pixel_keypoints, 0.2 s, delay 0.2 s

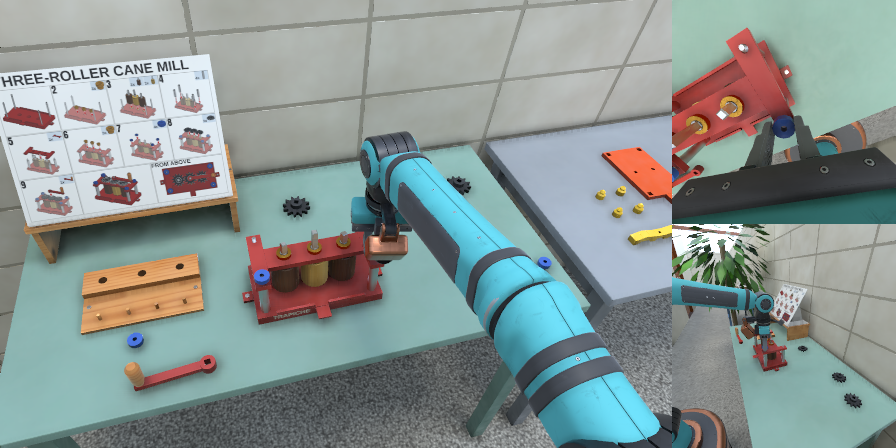R 81 49 959, -4 70 72, 100 0 5, 28. Camera 869, 4 -69 -72

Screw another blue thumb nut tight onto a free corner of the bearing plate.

R546476507530540506549540506
